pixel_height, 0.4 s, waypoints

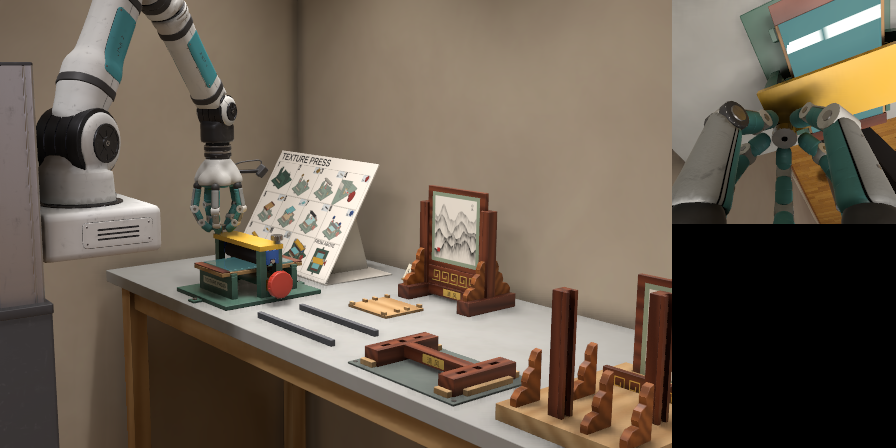R -258 354 2035, 0 100 0, -60 0 -80, 31, tips 0 -23 146, 23 -7 146, 14 19 146, -14 19 146, -22 -7 146. Base. Camera 494, 0 17 99, 100 0 0

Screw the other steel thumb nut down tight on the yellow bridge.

R218224140500509500476t500507501i492503500m495494500r505493500l506502501 B500500500
